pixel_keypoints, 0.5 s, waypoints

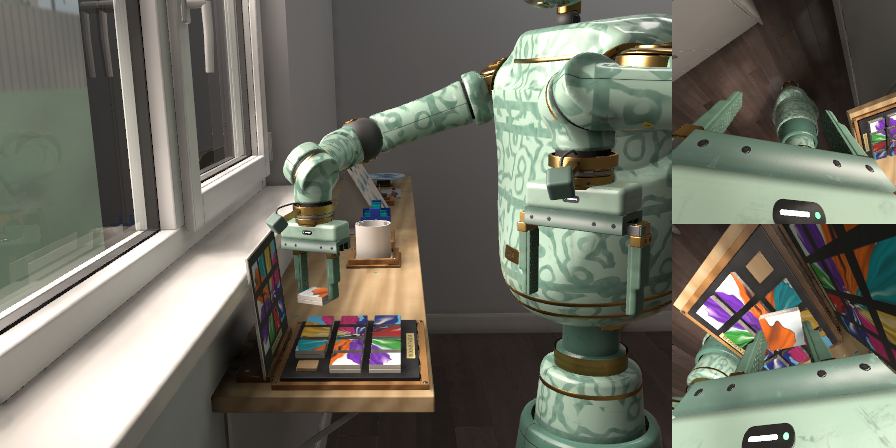R -30 114 1247, 5 98 20, -86 -6 51, 49. L 266 74 789, 5 98 20, -70 -11 70, 110. Base. Camera 480, -4 -98 -20

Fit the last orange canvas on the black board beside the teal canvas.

R466566448489672460453672437 L743437499688585500800616500 B500500500
